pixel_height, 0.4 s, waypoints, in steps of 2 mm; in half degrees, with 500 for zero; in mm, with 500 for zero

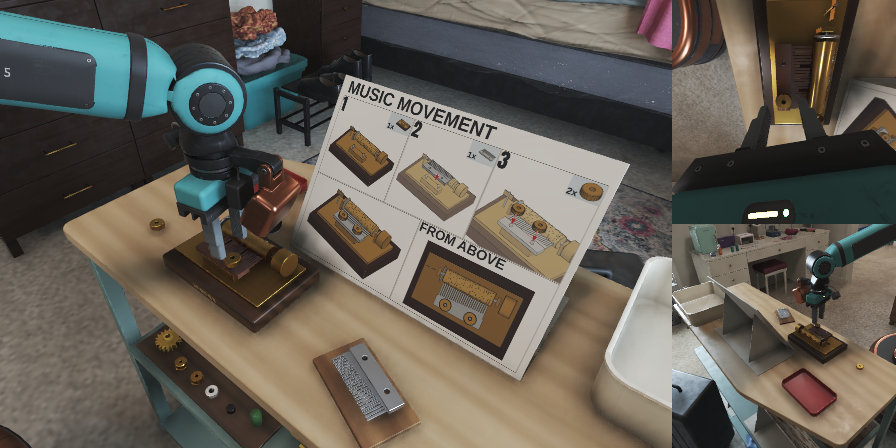R -149 435 508, 0 100 0, 46 0 89, 39. Camera 1304, 1 62 78, 100 -1 0

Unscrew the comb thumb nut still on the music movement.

R231255419499501500500
